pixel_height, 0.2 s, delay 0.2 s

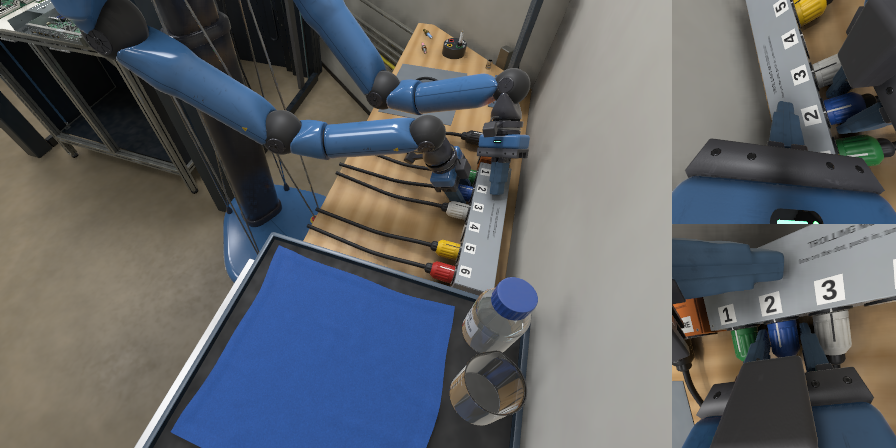R 273 687 584, 51 86 1, -35 22 -91, 45. L 338 642 551, -7 76 -65, -61 48 63, 0. Base. Camera 716, -5 81 59, 100 6 0

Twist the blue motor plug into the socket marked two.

R457185055501500500500 L494192061503500502501 B500500500
